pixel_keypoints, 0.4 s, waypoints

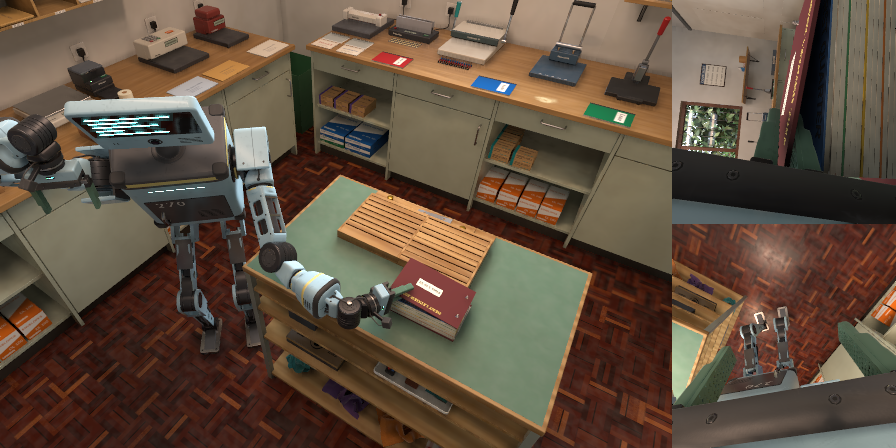R -670 -46 1113, 0 72 69, -99 11 -11, 110. L 222 201 1346, 89 -27 37, -10 68 73, 11. Base. Camera 1166, 0 -72 -69

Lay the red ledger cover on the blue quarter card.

R216414500 L536618498567603500570592495
